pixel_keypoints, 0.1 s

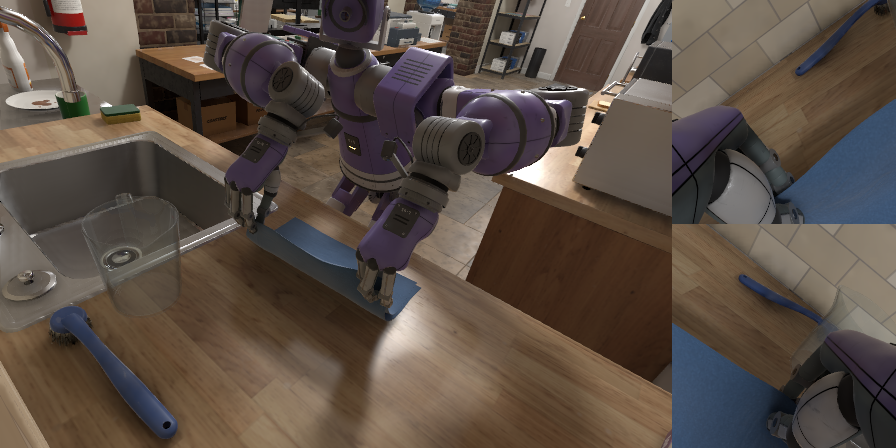R -133 -6 659, -10 81 58, -60 41 -68, 0, tips 20 47 121, 21 61 127, 4 54 125, -12 49 122. L 52 93 554, -9 81 58, 60 -42 68, 0, tips 15 -33 124, 21 -48 125, 8 -49 124, -13 -49 123. Camera 472, 11 -82 -56

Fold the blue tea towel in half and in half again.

R410425501416515499407523498t499524486i499474488m501490494r500500500 L538527503528622498521631503t504461481i497520490m498509494r501503499
